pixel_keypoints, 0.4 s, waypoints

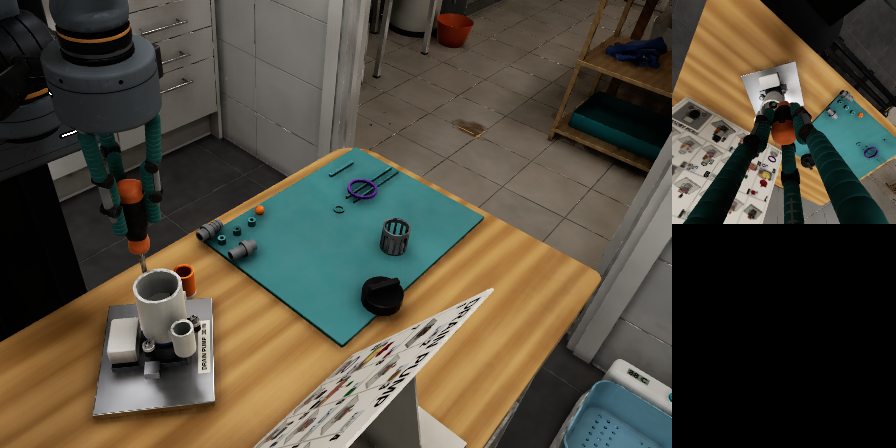R -237 -14 650, -9 74 67, -62 -57 54, 31. Base. Camera 672, 8 -75 -65

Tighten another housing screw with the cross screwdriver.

R273350498286498499303468499 B500500500
